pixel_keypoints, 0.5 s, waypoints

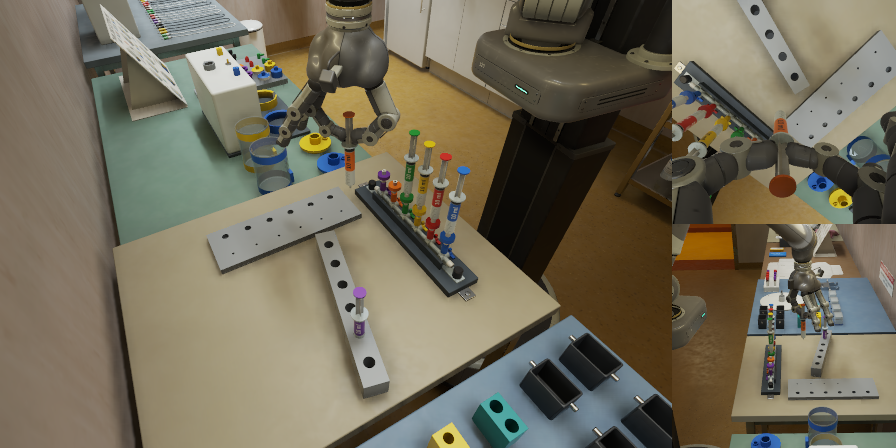R 19 -138 632, 1 71 70, -94 -23 26, 5, tips 0 -17 157, 30 103 173, 0 11 159, -30 98 175. Base. Camera 599, -4 -71 -70

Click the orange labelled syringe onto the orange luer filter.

R567247600564348594553346589t500507496i500494503m500488493r500497502 B500500500
